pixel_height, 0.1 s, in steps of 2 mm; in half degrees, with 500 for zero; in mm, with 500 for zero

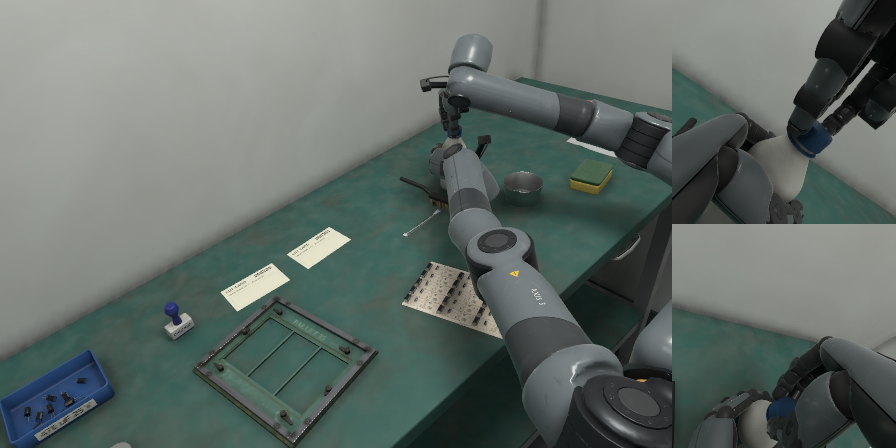R 190 548 1067, 1 100 0, -4 0 100, 19, tips 16 29 123, 25 62 124, 6 69 125, -14 42 56. L 208 625 1092, 47 26 84, 88 -1 -48, 23, tips 16 -22 122, 25 -63 123, 6 -59 123, -15 -72 120. Camera 1607, -8 59 80, 99 14 0

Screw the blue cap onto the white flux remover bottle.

R450126530500543499484t506534484i499483493m500480491r500499500 L455150491500500500485t504468491i499517495m500510495r500506499
